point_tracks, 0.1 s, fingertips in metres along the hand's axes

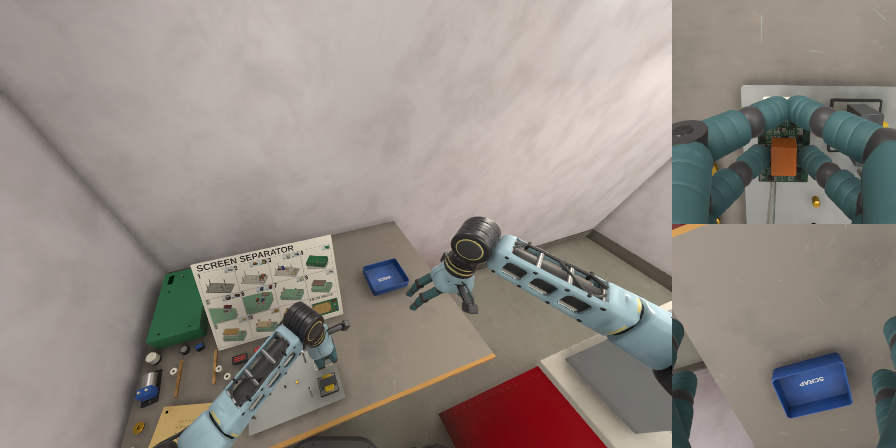R 258 190 565, 0 73 68, -100 0 0, 112, tips 19 -66 131, 19 66 131, -19 66 131, -19 -66 131. L -27 363 646, 20 67 71, 31 65 -70, 0, tips 19 8 128, 19 -4 126, -19 -16 132, -19 17 131. Base. Head 0 43. Camera 791, 0 -73 -68
0: (454.8, 270.4, 0.483)
1: (463.5, 298.2, 0.565)
2: (411.3, 298.3, 0.564)
3 thumb: (0.019, -0.066, 0.131)
4 index: (0.019, 0.066, 0.131)
5 middle: (-0.019, 0.066, 0.131)
6 ring: (-0.019, -0.066, 0.131)
10: (314.7, 335.6, 0.561)
11: (326.5, 352.4, 0.639)
12: (324.6, 345.2, 0.653)
13 thumb: (0.019, 0.008, 0.128)
14 index: (0.019, -0.004, 0.126)
15 middle: (-0.019, -0.016, 0.132)
16 ring: (-0.019, 0.017, 0.131)
base: (0.000, 0.000, 0.000)
head: (0.000, 0.751)

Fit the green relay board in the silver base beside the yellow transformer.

0: (454.8, 270.4, 0.482)
1: (463.5, 298.2, 0.565)
2: (411.3, 298.4, 0.564)
10: (315.3, 340.9, 0.581)
11: (326.8, 356.4, 0.660)
12: (324.9, 349.3, 0.674)
13 thumb: (0.019, 0.002, 0.125)
14 index: (0.019, 0.004, 0.122)
15 middle: (-0.019, 0.007, 0.121)
16 ring: (-0.019, -0.006, 0.120)
